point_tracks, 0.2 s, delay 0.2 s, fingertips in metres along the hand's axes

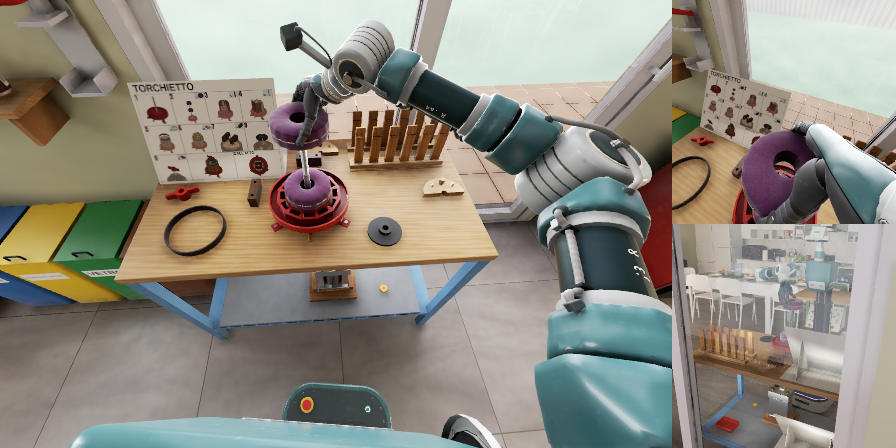R -82 -215 555, -48 57 67, -15 -80 58, 96, tips 15 -16 119, 21 121 114, 4 123 115, -13 119 115, -28 114 95. Base. Camera 633, 0 -58 -82
0: (321.8, 69.7, 0.475)
1: (298.7, 139.9, 0.522)
2: (295.2, 108.6, 0.588)
3 thumb: (0.015, -0.016, 0.119)
4 index: (0.021, 0.121, 0.114)
5 middle: (0.004, 0.123, 0.115)
6 ring: (-0.013, 0.119, 0.115)
7 little: (-0.028, 0.114, 0.095)
base: (0.000, 0.000, 0.000)

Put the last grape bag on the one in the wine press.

0: (321.5, 71.0, 0.477)
1: (298.6, 140.9, 0.524)
2: (295.1, 109.5, 0.590)
3 thumb: (0.014, 0.013, 0.125)
4 index: (0.020, 0.104, 0.121)
5 middle: (0.004, 0.111, 0.118)
6 ring: (-0.011, 0.110, 0.118)
7 little: (-0.028, 0.114, 0.096)
